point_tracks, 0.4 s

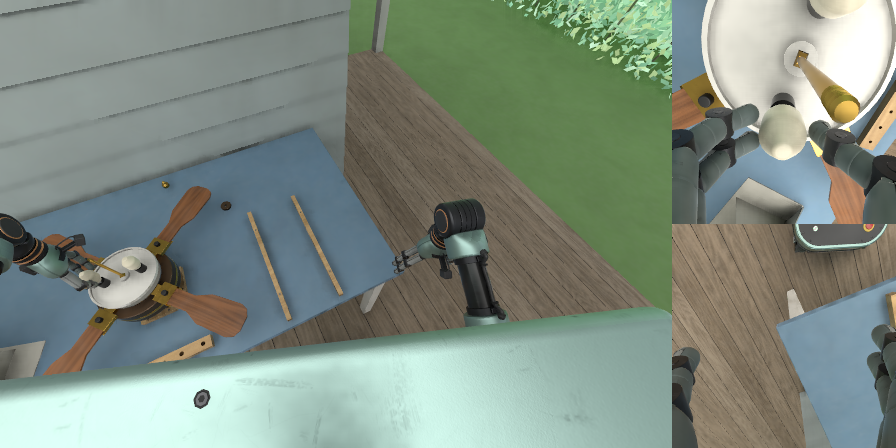R 237 106 713, 0 50 86, -99 9 -5, 126, tips 0 -75 146, 12 74 147, -12 74 147. L -664 141 706, -1 51 86, 68 63 -37, 37, tips 0 28 145, 12 -27 146, -12 -26 146. Base. Camera 916, 0 -50 -87
0: (437.6, 242.9, 0.609)
1: (448.9, 259.7, 0.717)
2: (396.1, 265.0, 0.709)
3: (0.000, -0.075, 0.146)
4: (0.012, 0.074, 0.147)
5: (-0.012, 0.074, 0.147)
10: (44.7, 258.0, 0.603)
11: (90.8, 283.2, 0.696)
12: (83.5, 268.1, 0.717)
13: (0.000, 0.028, 0.145)
14: (0.012, -0.027, 0.146)
15: (-0.012, -0.026, 0.146)
base: (0.000, 0.000, 0.000)

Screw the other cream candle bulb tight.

0: (437.6, 243.0, 0.609)
1: (448.9, 259.7, 0.716)
2: (396.1, 265.1, 0.709)
10: (45.0, 257.5, 0.603)
11: (98.4, 275.2, 0.706)
12: (76.8, 274.7, 0.707)
15: (-0.012, -0.028, 0.147)
